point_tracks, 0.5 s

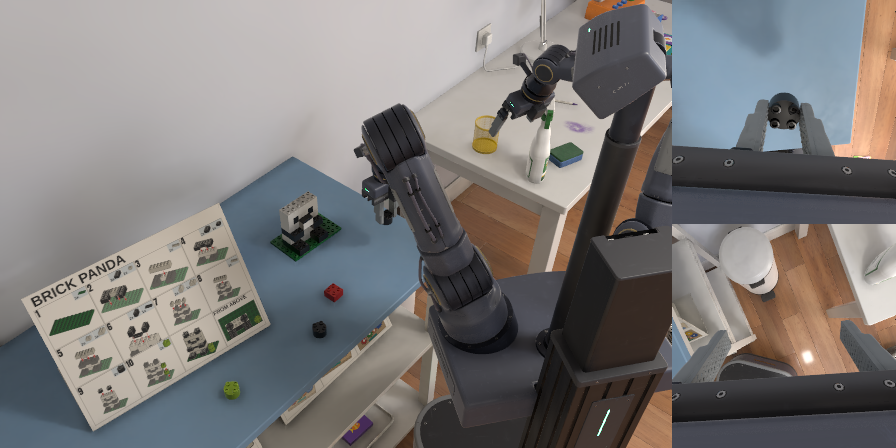R 438 -249 1677, -17 45 88, 87 -35 34, 110. L 120 -22 1616, 4 73 68, 81 -43 41, 30. Base. Camera 1193, -3 -73 -68
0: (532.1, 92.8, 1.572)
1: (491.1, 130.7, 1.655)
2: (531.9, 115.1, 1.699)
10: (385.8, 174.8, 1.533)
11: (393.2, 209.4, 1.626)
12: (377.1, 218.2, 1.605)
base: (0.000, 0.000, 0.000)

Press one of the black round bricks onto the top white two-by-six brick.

0: (532.0, 92.8, 1.572)
1: (491.0, 130.7, 1.655)
2: (531.7, 115.0, 1.699)
10: (324.9, 152.9, 1.527)
11: (330.1, 191.6, 1.613)
12: (323.7, 195.4, 1.603)
